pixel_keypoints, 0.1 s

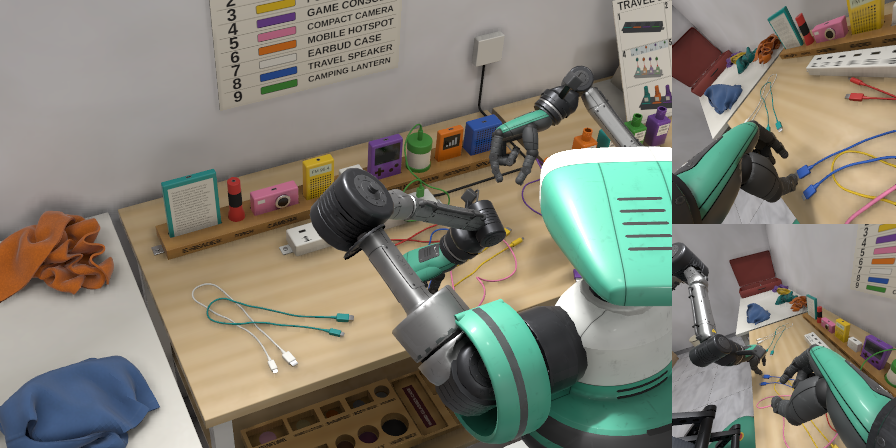R 322 -88 1725, -13 99 -9, -98 -12 13, 11, tips 15 29 124, 15 65 125, 6 43 74, -10 40 66, -21 40 59. L 151 130 1729, 0 74 67, 100 4 -4, 15, tips 15 -26 124, 16 -67 126, 6 -44 74, -10 -40 66, -21 -39 60. Base. Camera 1324, 1 -74 -67

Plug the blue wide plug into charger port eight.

R678334500679430500663427500t500500500i500501500m501500500r500500500l500500500 L584535502590605502568604502t500500500i500501499m500500500r500500499l500500500 B500500500
